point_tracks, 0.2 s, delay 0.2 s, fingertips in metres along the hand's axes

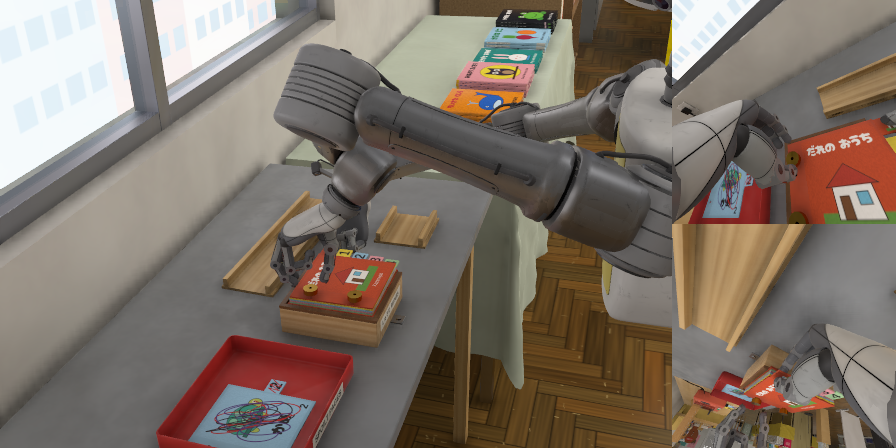R -11 49 1499, -33 44 -83, 18 90 40, 0, tips 17 42 132, 18 60 133, 7 48 68, -11 46 60. L -46 87 1350, 6 88 47, 100 -4 -5, 35, tips 14 -25 134, 26 -76 135, 6 -76 135, -11 -43 71. Base. Camera 816, -5 -88 -47
0: (349.0, 221.0, 1.599)
1: (328.0, 244.1, 1.495)
2: (329.9, 253.4, 1.503)
3 thumb: (0.017, 0.042, 0.132)
4 index: (0.018, 0.060, 0.133)
5 middle: (0.007, 0.048, 0.068)
6 ring: (-0.011, 0.046, 0.060)
10: (302.2, 211.8, 1.293)
11: (323.7, 273.4, 1.349)
12: (291.9, 274.7, 1.351)
13 thumb: (0.014, -0.025, 0.134)
14 index: (0.026, -0.076, 0.135)
15 middle: (0.006, -0.076, 0.135)
16 ring: (-0.011, -0.043, 0.071)
base: (0.000, 0.000, 0.000)

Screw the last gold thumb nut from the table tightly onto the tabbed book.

0: (349.0, 221.0, 1.599)
1: (327.7, 242.8, 1.494)
2: (330.2, 254.8, 1.504)
3 thumb: (0.016, 0.034, 0.133)
4 index: (0.016, 0.067, 0.134)
5 middle: (0.007, 0.047, 0.073)
6 ring: (-0.011, 0.045, 0.066)
10: (302.3, 211.1, 1.293)
11: (323.9, 272.8, 1.348)
12: (292.0, 274.0, 1.351)
13 thumb: (0.015, -0.025, 0.134)
14 index: (0.026, -0.075, 0.135)
15 middle: (0.007, -0.075, 0.135)
